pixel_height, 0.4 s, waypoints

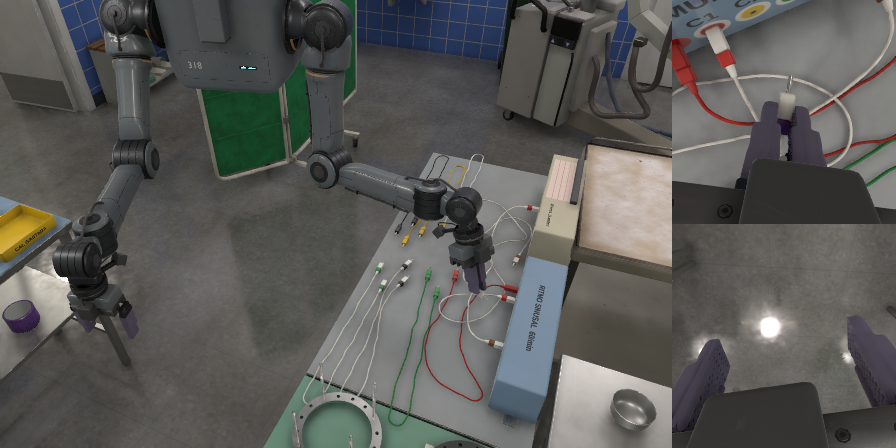R -523 895 725, 0 100 0, -98 0 19, 94. L 308 920 848, 21 92 -32, -84 0 -54, 11. Base. Camera 996, -2 65 76, 100 3 0

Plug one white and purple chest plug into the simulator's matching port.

R110327101 L472316077500472500489 B500500500
